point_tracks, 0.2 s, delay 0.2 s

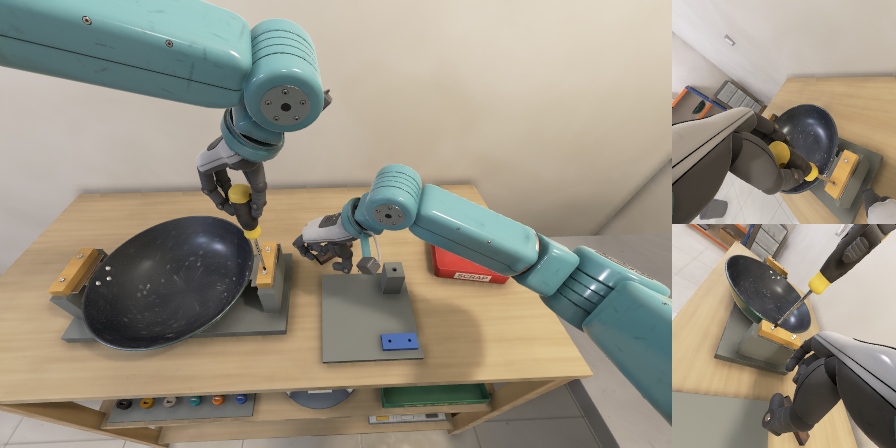R -23 78 529, 0 70 71, -90 -31 31, 23, tips 16 21 106, 17 73 108, 6 44 74. L -141 -26 414, 0 70 71, 94 24 -23, 23, tips 16 -26 125, 24 -64 125, 7 -63 126. Base. Head -3 46. Camera 575, 0 -70 -72
0: (320.8, 219.4, 0.443)
1: (333.2, 267.3, 0.522)
2: (313.5, 259.4, 0.535)
3: (0.016, 0.021, 0.106)
4: (0.017, 0.073, 0.108)
5: (0.006, 0.044, 0.074)
10: (218.0, 131.1, 0.328)
11: (254.4, 208.8, 0.409)
12: (230.0, 202.5, 0.419)
13: (0.016, -0.026, 0.125)
14: (0.024, -0.064, 0.125)
15: (0.007, -0.063, 0.126)
base: (0.000, 0.000, 0.000)
head: (-0.051, 0.798)

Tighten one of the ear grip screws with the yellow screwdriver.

0: (320.6, 219.4, 0.443)
1: (333.0, 267.3, 0.522)
2: (313.3, 259.4, 0.535)
4: (0.017, 0.074, 0.108)
10: (216.9, 130.9, 0.328)
11: (250.7, 203.8, 0.416)
12: (231.9, 207.2, 0.411)
13: (0.018, -0.047, 0.119)
14: (0.022, -0.052, 0.122)
15: (0.006, -0.056, 0.122)
